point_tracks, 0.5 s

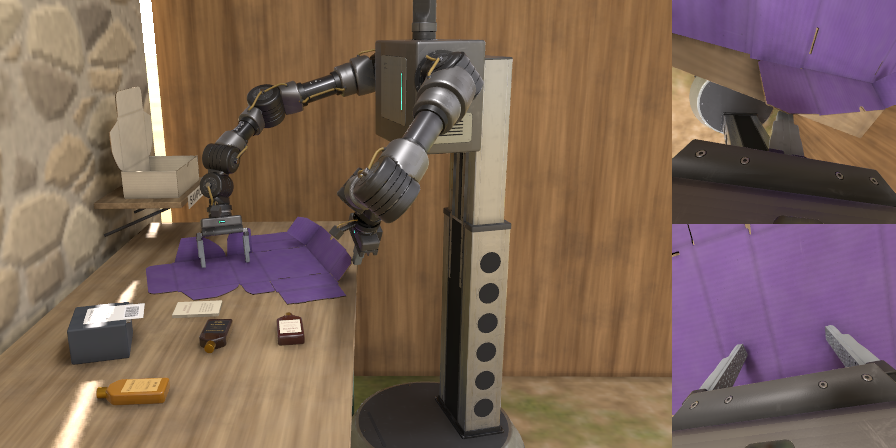R -305 101 1812, 12 99 -5, -95 10 -28, 110. L 55 92 1708, -14 70 70, -27 -71 65, 0. Base. Camera 617, -2 -96 -28
0: (219.4, 216.6, 1.818)
1: (247.8, 257.0, 1.830)
2: (200.5, 262.6, 1.794)
10: (363.9, 226.1, 1.624)
11: (355.1, 255.5, 1.714)
12: (357.3, 261.2, 1.701)
base: (0.000, 0.000, 0.000)

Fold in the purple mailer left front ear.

0: (219.8, 220.4, 1.820)
1: (248.0, 260.7, 1.833)
2: (200.8, 266.4, 1.797)
10: (361.8, 226.6, 1.623)
11: (353.2, 255.9, 1.713)
12: (355.4, 261.7, 1.700)
